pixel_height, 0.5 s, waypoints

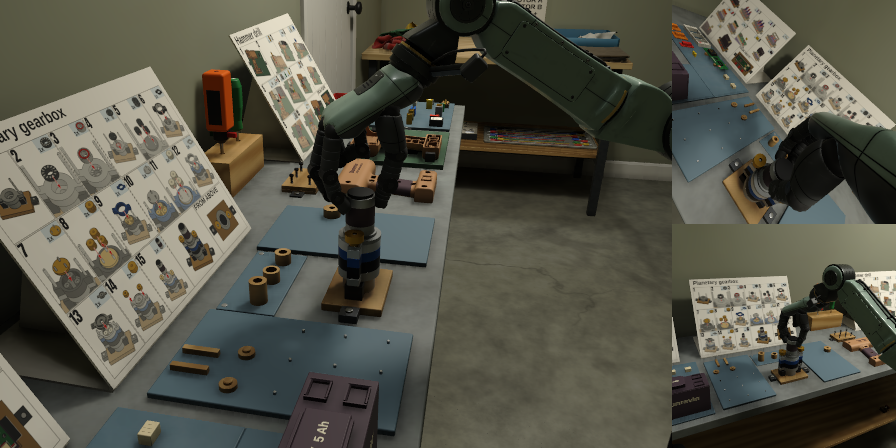R 30 301 743, 1 100 0, -99 1 -13, 29, tips 20 30 148, 31 78 150, 9 78 149, -14 51 67. Camera 437, 0 42 91, 100 0 0

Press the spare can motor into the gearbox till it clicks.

R359193139500500500488t500499500i500501500m501500500r500500500
